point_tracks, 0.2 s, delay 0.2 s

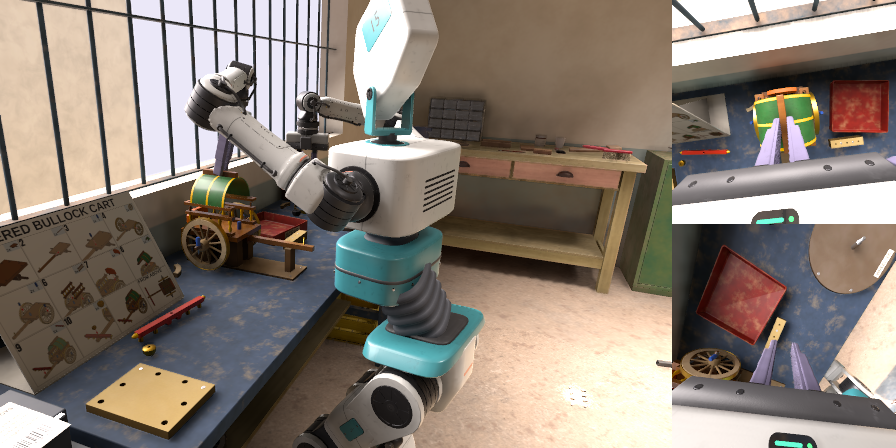R -94 -121 1499, -4 95 30, 100 7 -7, 26. L -316 -149 1298, -28 88 37, 34 -27 90, 12. Base. Camera 1334, 4 -95 -31
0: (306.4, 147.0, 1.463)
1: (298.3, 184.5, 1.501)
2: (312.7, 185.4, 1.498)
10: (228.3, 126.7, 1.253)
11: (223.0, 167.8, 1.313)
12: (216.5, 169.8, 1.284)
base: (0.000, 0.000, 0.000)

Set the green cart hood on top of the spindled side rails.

10: (228.8, 131.7, 1.257)
11: (222.3, 172.8, 1.311)
12: (218.3, 174.1, 1.293)
